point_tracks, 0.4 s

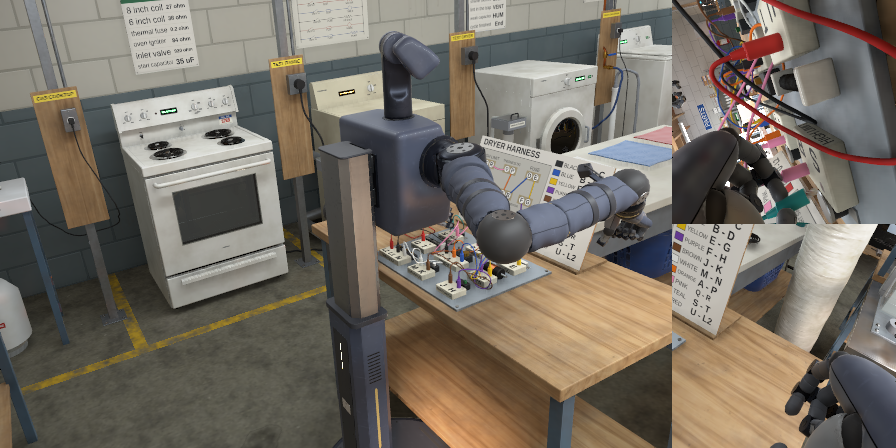R 618 40 1322, -13 78 62, 78 -30 54, 13, tips 17 27 107, 17 67 108, 7 43 74, -10 40 66, -21 40 59. L 418 -2 2050, 93 35 13, 3 -41 91, 1, tips 18 -35 106, 19 -56 107, 6 -45 63, -10 -43 55, -22 -42 50. Base. Camera 865, -8 -92 -38
0: (631.0, 198.2, 1.249)
1: (603.6, 243.0, 1.313)
2: (611.4, 238.4, 1.331)
3: (0.017, 0.027, 0.107)
4: (0.017, 0.067, 0.108)
5: (0.007, 0.043, 0.074)
6: (-0.010, 0.040, 0.066)
7: (-0.021, 0.040, 0.059)
10: (423.0, 210.1, 2.034)
11: (453.4, 221.1, 2.059)
12: (454.4, 223.5, 2.040)
13: (0.018, -0.035, 0.106)
14: (0.019, -0.056, 0.107)
15: (0.006, -0.045, 0.063)
16: (-0.010, -0.043, 0.055)
17: (-0.022, -0.042, 0.050)
base: (0.000, 0.000, 0.000)

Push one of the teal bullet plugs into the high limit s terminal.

0: (631.0, 198.2, 1.249)
1: (603.6, 243.0, 1.313)
2: (611.4, 238.4, 1.332)
3: (0.017, 0.027, 0.106)
5: (0.007, 0.044, 0.074)
10: (423.5, 211.5, 2.034)
11: (453.8, 222.7, 2.060)
12: (454.7, 225.0, 2.042)
13: (0.019, -0.044, 0.102)
14: (0.021, -0.046, 0.100)
16: (-0.010, -0.043, 0.056)
17: (-0.021, -0.042, 0.050)
